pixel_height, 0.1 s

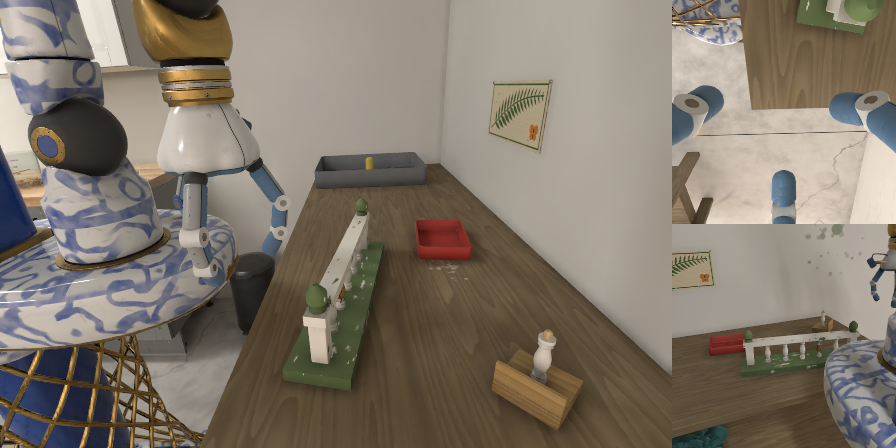R -121 156 319, 0 100 -1, 82 -1 -57, 72, tips 0 -51 147, 35 20 147, -35 20 147. Base. Camera 391, -2 38 93, 100 6 0

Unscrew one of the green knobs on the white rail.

R254257219501553499481t500511500i492496500m508496500 B500500500
